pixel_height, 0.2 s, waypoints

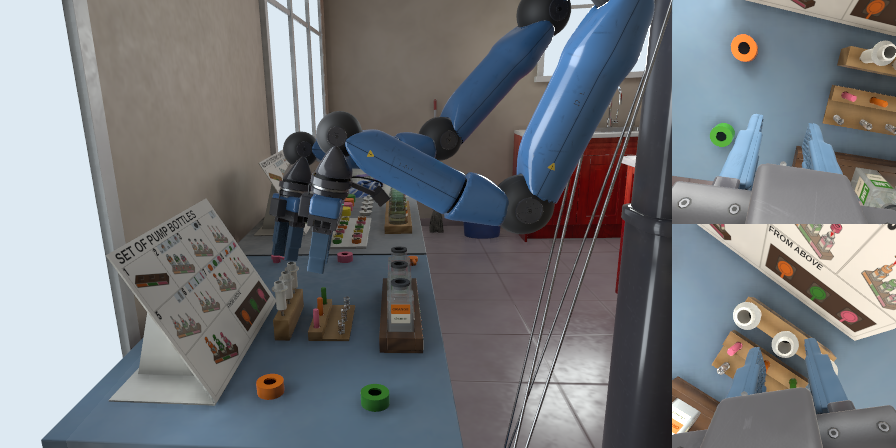R -125 334 1041, -21 96 -17, -63 0 78, 40. L -44 290 846, -21 98 3, 11 0 99, 40. Base. Camera 499, -1 26 97, 100 5 0

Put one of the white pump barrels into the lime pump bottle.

R284252165500500500500 L317260210 B500500500
